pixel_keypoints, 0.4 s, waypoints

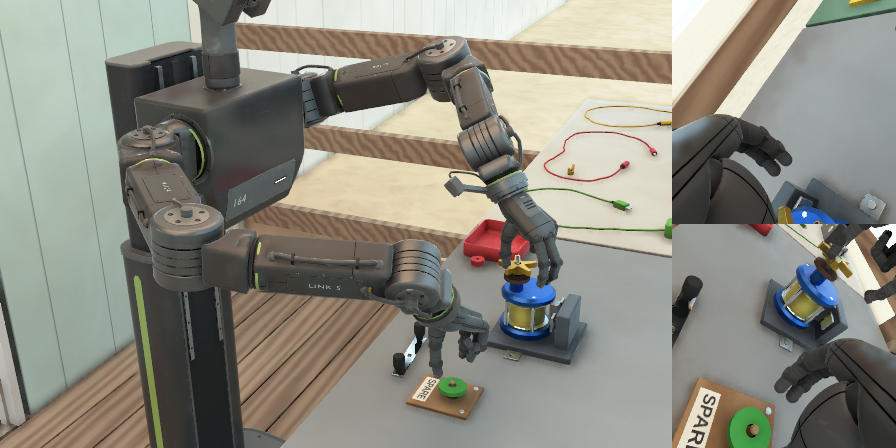R 163 192 1186, 3 92 40, 74 -29 61, 48, tips 12 9 104, 19 69 106, 6 70 105, -8 34 55, -18 32 50. L 285 72 1274, 3 91 40, -65 -29 71, 59, tips 9 -1 104, 20 -73 105, 5 -73 105, -9 -34 56, -18 -33 50. Base. Camera 720, -3 -92 -40

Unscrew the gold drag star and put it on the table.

R617591500598719498631689501t500500500i500500500m500500500r500500500l500500500 L716453510691551508730575510t505495501i500500500m500500500r500500500l500500500 B500500500
